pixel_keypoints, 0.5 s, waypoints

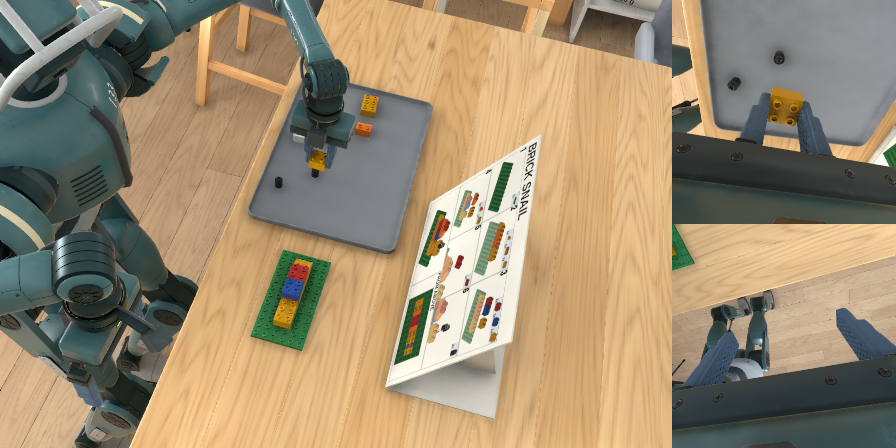R -281 167 983, -8 58 81, -28 77 -58, 110. L -32 -128 1499, -8 58 81, 95 30 -12, 30. Base. Camera 1241, 8 -58 -81

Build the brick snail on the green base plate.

R264625500 L465460410467524417456519415 B500500500
